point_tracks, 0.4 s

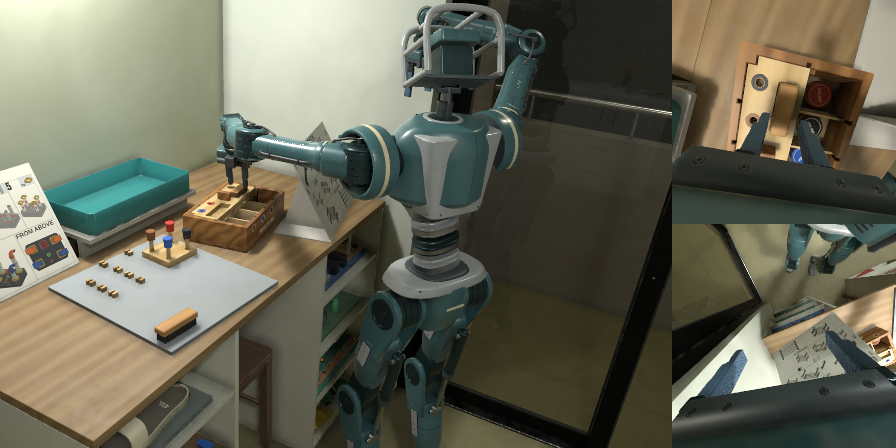R 249 -405 1814, -8 90 43, -61 30 -74, 110. L -319 -138 1955, -1 80 60, 95 19 -23, 41. Base. Camera 869, 7 -90 -43
0: (422.8, 48.1, 1.763)
1: (427.9, 86.1, 1.862)
2: (406.1, 91.8, 1.766)
10: (233.8, 148.4, 1.884)
11: (245.6, 182.3, 1.948)
12: (228.5, 179.1, 1.962)
base: (0.000, 0.000, 0.000)

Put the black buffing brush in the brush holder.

0: (422.9, 48.1, 1.762)
1: (428.0, 86.0, 1.861)
2: (406.1, 91.8, 1.766)
10: (227.2, 149.0, 1.791)
11: (241.1, 185.7, 1.850)
12: (220.4, 181.4, 1.869)
